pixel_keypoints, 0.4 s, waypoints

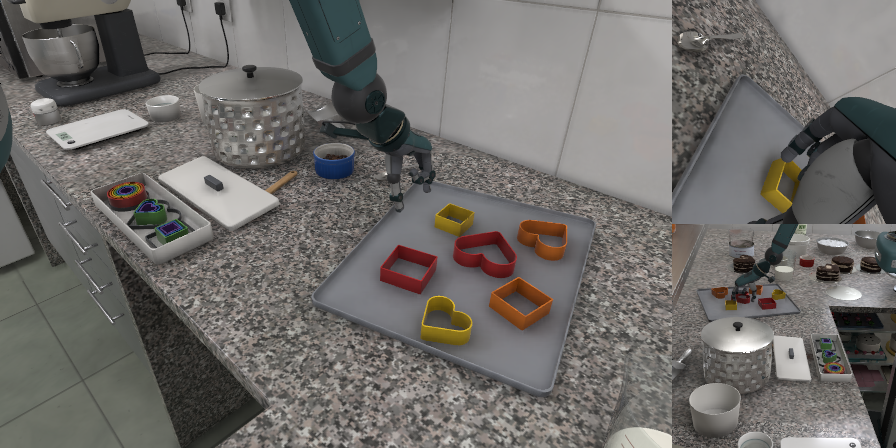R 134 -51 833, 16 87 47, 70 -44 56, 41, tips 15 8 124, 15 85 125, 7 43 74. Base. Camera 498, -3 -83 -56

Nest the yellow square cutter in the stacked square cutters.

R608364523607473510624452514t500501500i500500500m500500500
